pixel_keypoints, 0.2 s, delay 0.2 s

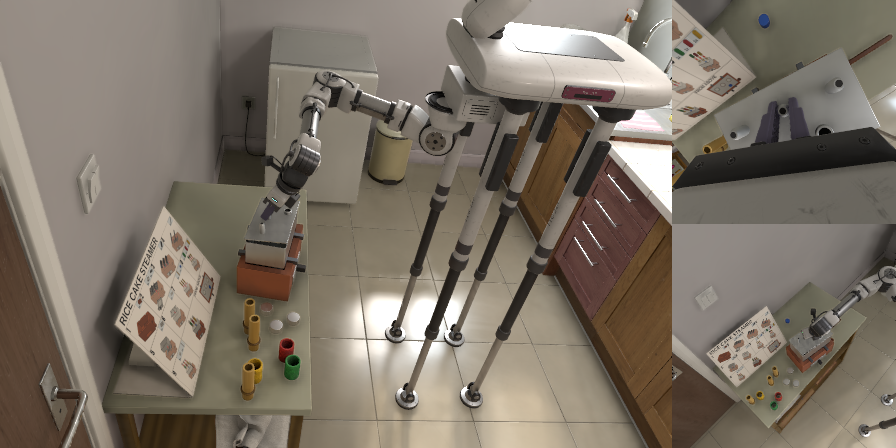R -190 -30 1437, -50 58 64, 36 -53 77, 15. Base. Camera 1113, 12 -77 -62

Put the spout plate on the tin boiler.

R453451503429490506434483501 B500500500
